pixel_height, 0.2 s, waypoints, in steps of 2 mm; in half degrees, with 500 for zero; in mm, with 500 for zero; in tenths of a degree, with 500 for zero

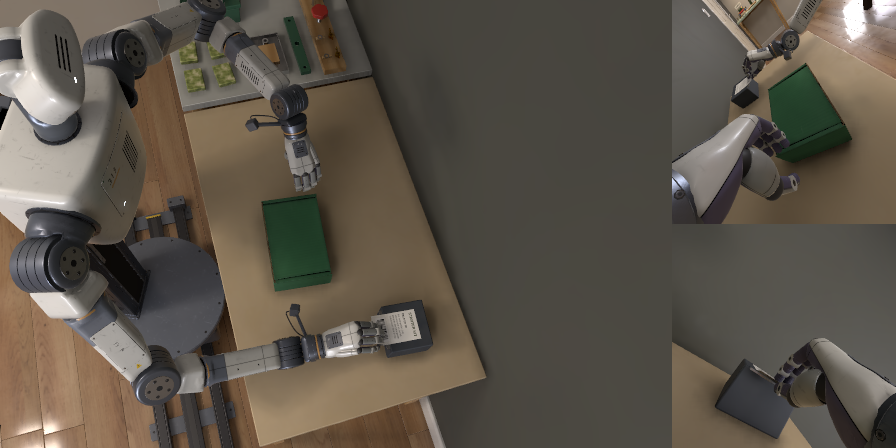R 207 1406 313, 85 50 17, 49 -87 10, 0, tips 15 42 124, 21 54 126, 4 55 125, -12 53 122, -27 52 109. L -1 1366 712, 0 100 0, -35 0 94, 40, tips 15 -19 124, 21 -75 125, 4 -74 126, -12 -75 122, -27 -77 109. Base. Camera 2268, 7 92 39, 100 -8 0

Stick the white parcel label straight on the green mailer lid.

R374329438500500500500t501511496i500494498m500497499r500496498l500500500 L295177451500500500501t500500500i500500499m500500500r500500500l500500500 B500500500
